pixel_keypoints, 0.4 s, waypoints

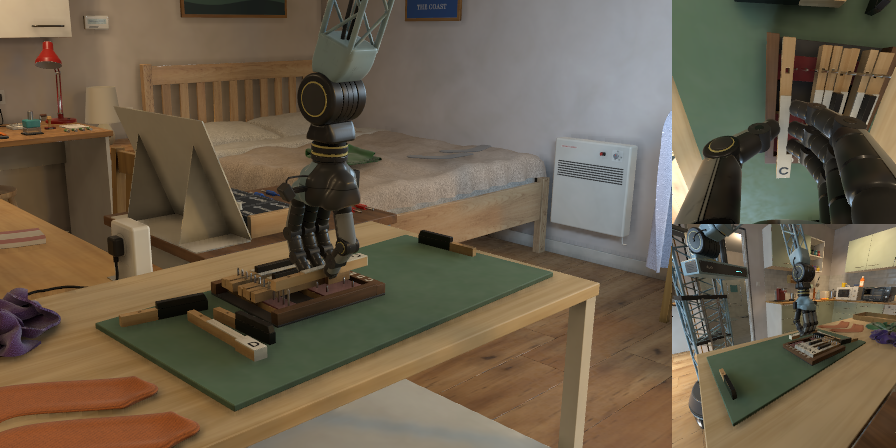R -19 64 1260, -5 95 31, -66 -26 70, 9, tips 0 -17 175, 30 15 178, 0 15 178, -30 14 178. Camera 473, 0 -97 -26

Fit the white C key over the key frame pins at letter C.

R490455498491560500483554496t500509496i500496499m500497499r500494498
